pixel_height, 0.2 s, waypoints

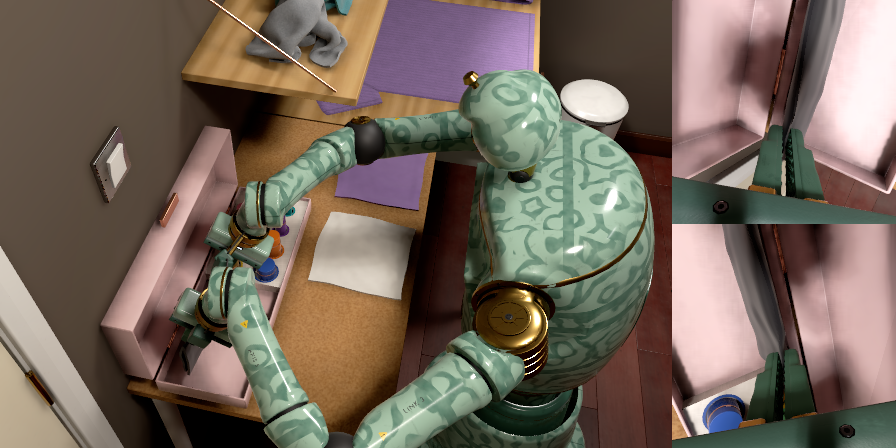R -201 986 723, -46 89 2, -87 -46 19, 4. L -233 984 574, -45 88 16, 86 47 -19, 6. Base. Camera 1113, 1 76 65, 100 -2 0

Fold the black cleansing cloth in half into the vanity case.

R219267127500500500497 L191335129500500500502 B500500500
